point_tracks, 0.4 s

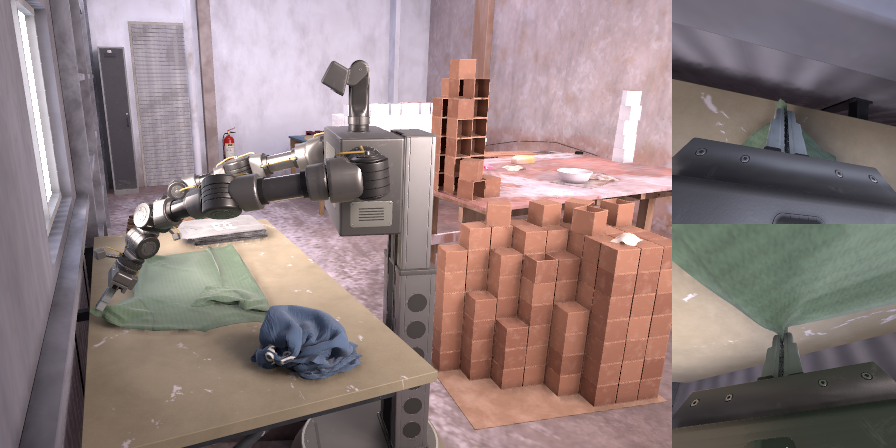R -729 112 1933, -55 83 10, 23 26 -94, 3. L -649 224 1450, -55 83 0, -39 -26 89, 3. Base. Camera 1467, 0 -96 -27
0: (153.9, 226.4, 1.922)
1: (137.5, 252.5, 1.944)
2: (136.8, 254.4, 1.922)
10: (124.0, 267.9, 1.451)
11: (100.2, 302.6, 1.460)
12: (100.1, 305.8, 1.440)
base: (0.000, 0.000, 0.000)

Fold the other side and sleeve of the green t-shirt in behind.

0: (154.4, 225.5, 1.921)
1: (137.8, 251.6, 1.942)
2: (137.2, 253.4, 1.923)
10: (124.8, 265.6, 1.450)
11: (100.9, 300.5, 1.458)
12: (100.8, 303.3, 1.441)
